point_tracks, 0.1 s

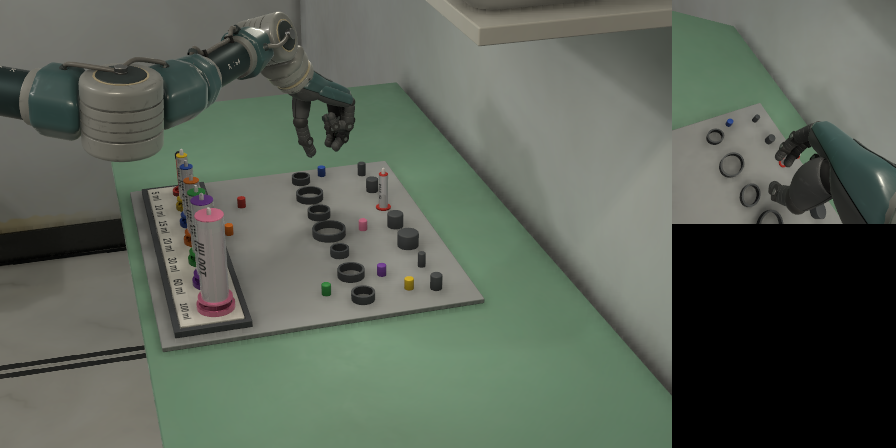R -22 -122 1719, 3 88 47, 77 -32 55, 27, tips 15 26 124, 24 68 126, 6 68 125, -9 40 66, -21 39 59. Camera 805, -2 -89 -46
0: (317.8, 69.4, 1.662)
1: (308.9, 147.7, 1.706)
2: (332.5, 139.2, 1.732)
3: (0.015, 0.026, 0.124)
4: (0.024, 0.068, 0.126)
5: (0.006, 0.068, 0.125)
6: (-0.009, 0.040, 0.066)
7: (-0.021, 0.039, 0.059)

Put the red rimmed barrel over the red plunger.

0: (355.2, 77.1, 1.675)
1: (345.3, 154.7, 1.718)
2: (368.4, 146.3, 1.744)
4: (0.025, 0.068, 0.126)
6: (-0.010, 0.040, 0.065)
